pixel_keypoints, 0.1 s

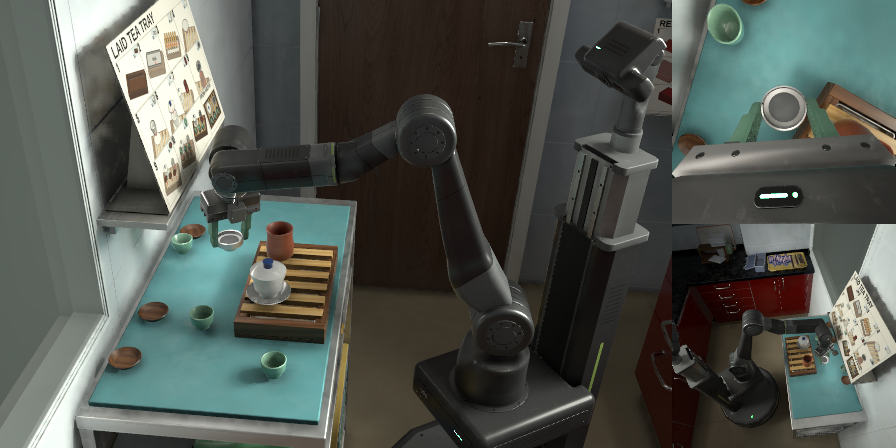R -221 26 1541, -12 73 67, 88 -23 41, 56. Base. Camera 927, 2 -85 -52

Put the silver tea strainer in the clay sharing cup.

R405427482387502484417490482
